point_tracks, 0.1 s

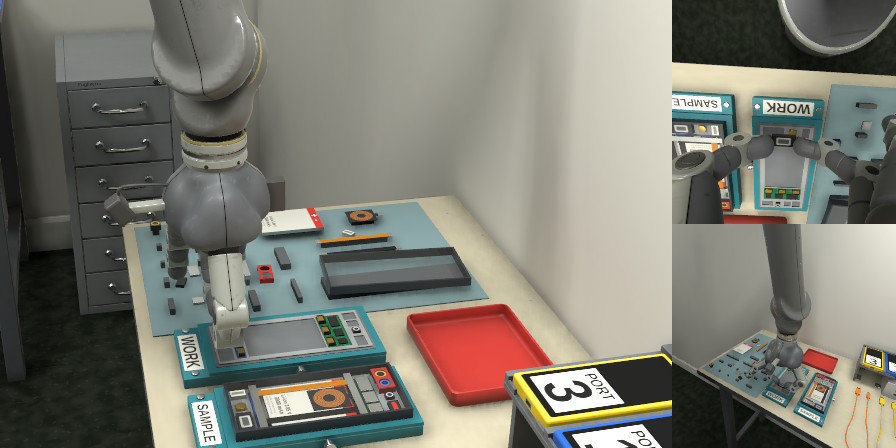R -114 99 1050, -1 90 44, -25 -43 87, 20, tips 0 -23 158, 30 116 164, 0 20 161, -30 116 164. Base. Camera 590, 1 -90 -44
0: (216.1, 213.5, 0.998)
1: (223.6, 333.1, 1.033)
2: (217.5, 312.6, 1.068)
3: (0.000, -0.023, 0.158)
4: (0.030, 0.116, 0.164)
5: (0.000, 0.020, 0.161)
6: (-0.030, 0.116, 0.164)
base: (0.000, 0.000, 0.000)

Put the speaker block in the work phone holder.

0: (220.0, 230.2, 0.992)
1: (226.1, 345.9, 1.033)
2: (222.3, 332.6, 1.055)
4: (0.030, 0.115, 0.164)
5: (0.000, 0.017, 0.159)
